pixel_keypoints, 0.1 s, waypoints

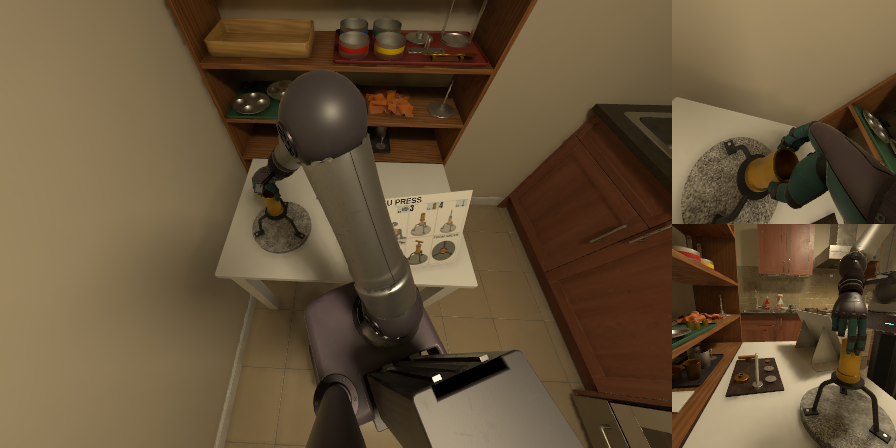R -230 -100 779, 1 53 85, -87 -41 26, 42, tips 15 17 124, 24 74 125, 6 74 125, -10 42 57, -22 41 52. Base. Camera 835, 0 -52 -86

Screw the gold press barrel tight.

R424419500436464496432449505t503524495i498490498m500488497r499501499l500500499 B500500500
